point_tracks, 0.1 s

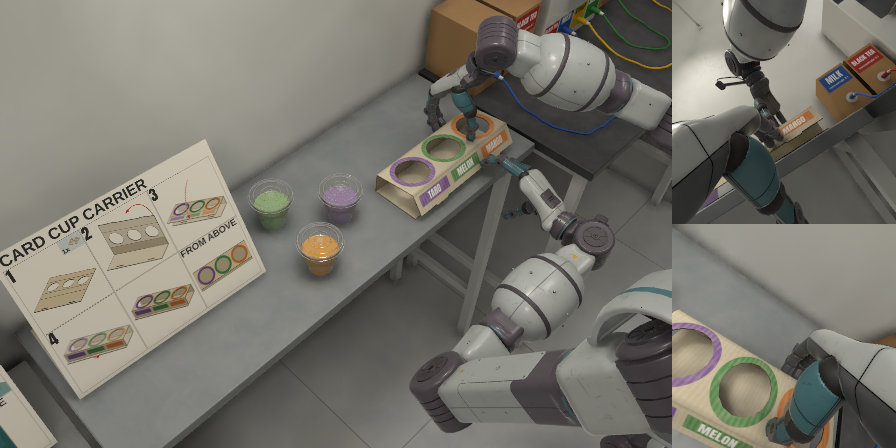R 271 -220 1583, 18 78 60, -67 -35 66, 75, tips 21 11 153, 30 107 154, 5 107 155. L 377 -84 1581, -57 -9 82, 37 86 35, 119, tips 21 14 152, 30 -128 154, 6 -127 155. Base. Camera 1982, 0 -65 -76
0: (448.3, 80.5, 1.511)
1: (469.2, 133.0, 1.552)
2: (436.8, 122.4, 1.615)
3: (0.021, 0.011, 0.153)
4: (0.030, 0.107, 0.154)
5: (0.005, 0.107, 0.155)
10: (541.9, 189.0, 1.483)
11: (507.6, 212.6, 1.606)
12: (490.5, 159.4, 1.556)
13: (0.021, 0.014, 0.152)
14: (0.030, -0.128, 0.154)
15: (0.006, -0.127, 0.155)
base: (0.000, 0.000, 0.000)

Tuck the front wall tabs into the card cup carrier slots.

0: (448.3, 80.8, 1.512)
1: (469.2, 133.2, 1.553)
2: (437.0, 122.8, 1.615)
4: (0.030, 0.105, 0.154)
5: (0.006, 0.106, 0.155)
10: (540.8, 188.4, 1.485)
11: (507.0, 212.2, 1.608)
12: (489.6, 159.2, 1.560)
13: (0.022, 0.014, 0.152)
14: (0.030, -0.130, 0.154)
15: (0.007, -0.138, 0.152)
